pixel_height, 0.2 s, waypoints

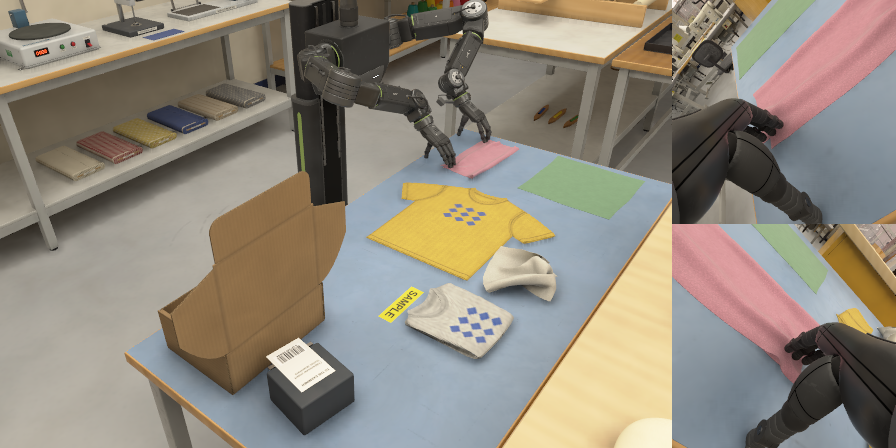R 298 871 1697, 3 100 -2, 76 -3 -65, 81, tips 13 -11 103, 17 89 104, 3 90 105, -11 90 102, -24 88 86. L 433 871 1859, 3 100 -1, -76 3 65, 81, tips 13 11 103, 17 -90 104, 4 -90 105, -11 -90 102, -23 -88 86. Base. Camera 882, -2 55 84, 100 4 0

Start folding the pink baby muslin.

R440159009501500501500t500500500i500500500m500500500r500500500l500500500 L472136010500500500500t500500500i500500500m499499500r500500500l500500500 B500500500
